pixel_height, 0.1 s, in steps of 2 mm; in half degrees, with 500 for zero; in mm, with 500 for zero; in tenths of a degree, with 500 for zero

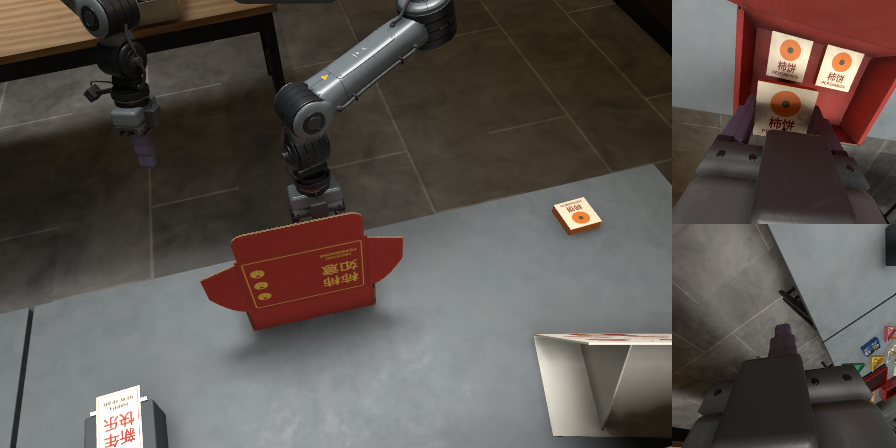R -438 770 810, -4 96 -27, -12 -28 -95, 0. L -96 892 692, 4 98 -19, -97 0 -23, 72. Base. Camera 1861, -6 78 63, 100 8 0

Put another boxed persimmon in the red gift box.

R146159545500500500501 L295238484499502500492 B500500500
